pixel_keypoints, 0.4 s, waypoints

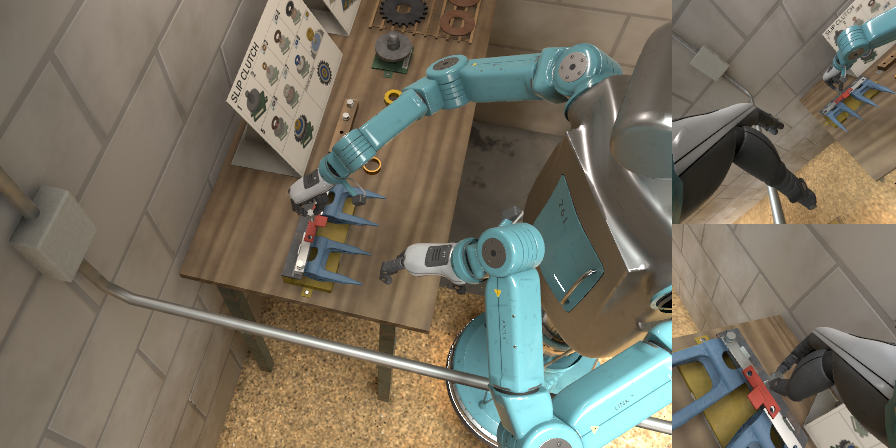R -57 -28 1467, 5 48 88, -99 10 0, 2, tips 15 35 124, 16 59 125, 6 45 62. L 145 93 1074, 5 48 88, 96 21 -16, 96, tips 15 12 123, 21 -106 124, 4 -107 125. Base. Camera 2256, -5 -48 -88

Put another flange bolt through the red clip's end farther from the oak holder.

R467463504475502503468505503t502519493i503483493m500499501 L593534500t500500500i500499500m500500500 B500500500
